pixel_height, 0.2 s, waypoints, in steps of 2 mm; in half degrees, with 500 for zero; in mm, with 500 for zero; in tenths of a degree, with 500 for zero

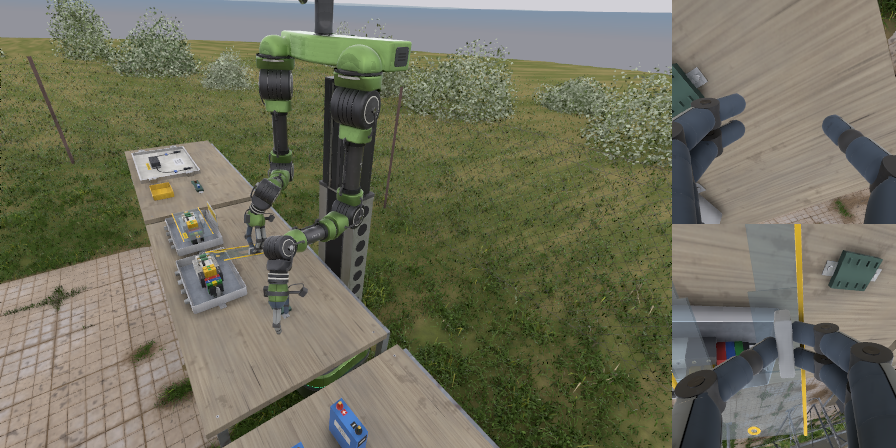R -282 757 998, -1 91 -42, 76 -26 -60, 5, tips 0 -11 144, 12 12 146, -12 12 146. L -138 792 686, 1 100 1, -1 1 -100, 61, tips 0 40 146, 12 -38 147, -12 -39 147. Base. Camera 1800, 2 54 84, 100 -4 0

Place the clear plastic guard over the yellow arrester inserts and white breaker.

R244246522523465514495t500529482i500475487m500475487 L280318504500500500501i500500500m500500500 B500500500
